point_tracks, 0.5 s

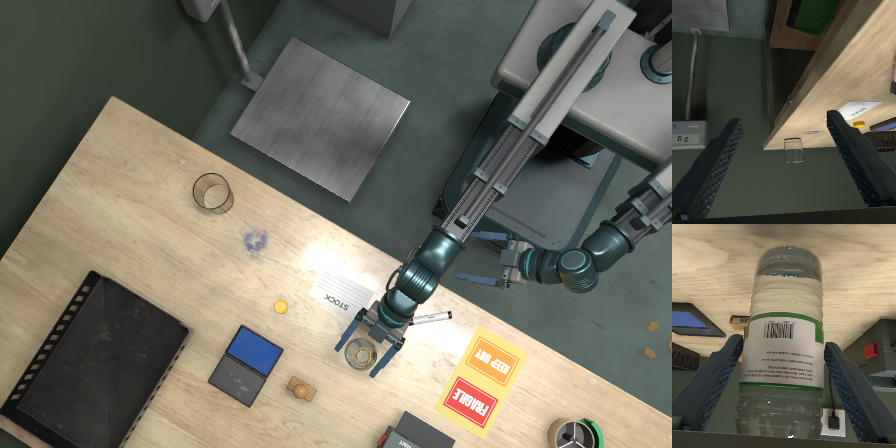R 44 278 1292, -45 72 53, 81 58 -10, 77. L 275 67 1327, -74 -9 67, -26 95 -16, 80. Camera 1401, 0 -16 -99
0: (385.0, 320.7, 1.228)
1: (337.4, 343.3, 1.297)
2: (375.4, 371.7, 1.287)
10: (517.5, 261.8, 1.246)
11: (459.4, 277.2, 1.319)
12: (470.0, 231.9, 1.335)

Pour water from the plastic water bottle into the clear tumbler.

0: (385.2, 320.5, 1.227)
1: (338.7, 344.0, 1.296)
2: (374.4, 370.6, 1.287)
10: (517.6, 261.8, 1.247)
11: (459.5, 277.2, 1.319)
12: (470.1, 231.9, 1.335)
